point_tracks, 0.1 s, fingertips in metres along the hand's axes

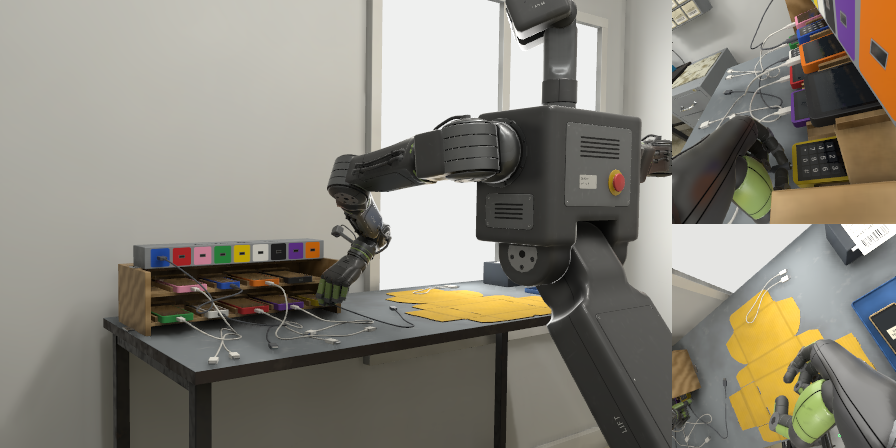R 504 -44 1842, -73 44 -53, -5 74 68, 8, tips 17 31 107, 18 64 108, 7 43 74, -10 40 66, -22 39 59. L -20 205 1588, -23 96 17, 60 0 80, 0, tips 14 -37 105, 19 -53 108, 7 -45 63, -10 -43 56, -22 -42 51. Base. Camera 303, 1 -100 -5
0: (536.0, 190.2, 1.906)
1: (513.4, 203.8, 1.833)
2: (511.1, 211.2, 1.852)
3 thumb: (0.017, 0.031, 0.107)
4 index: (0.018, 0.064, 0.108)
5 middle: (0.007, 0.043, 0.074)
6 ring: (-0.010, 0.040, 0.066)
7 little: (-0.022, 0.039, 0.059)
10: (337.9, 260.0, 1.567)
11: (329.3, 306.0, 1.596)
12: (324.4, 306.9, 1.580)
13 thumb: (0.014, -0.037, 0.105)
14 index: (0.019, -0.053, 0.108)
15 middle: (0.007, -0.045, 0.063)
16 ring: (-0.010, -0.043, 0.056)
17 little: (-0.022, -0.042, 0.051)
base: (0.000, 0.000, 0.000)

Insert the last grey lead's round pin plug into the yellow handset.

0: (535.7, 190.4, 1.907)
1: (513.2, 203.9, 1.834)
2: (510.8, 211.4, 1.853)
3 thumb: (0.017, 0.030, 0.106)
5 middle: (0.006, 0.043, 0.075)
7 little: (-0.021, 0.039, 0.059)
10: (336.7, 259.3, 1.573)
11: (327.9, 305.0, 1.602)
12: (323.0, 305.9, 1.586)
13 thumb: (0.021, -0.055, 0.094)
14 index: (0.023, -0.035, 0.094)
15 middle: (0.007, -0.045, 0.062)
16 ring: (-0.010, -0.044, 0.055)
base: (0.000, 0.000, -0.001)
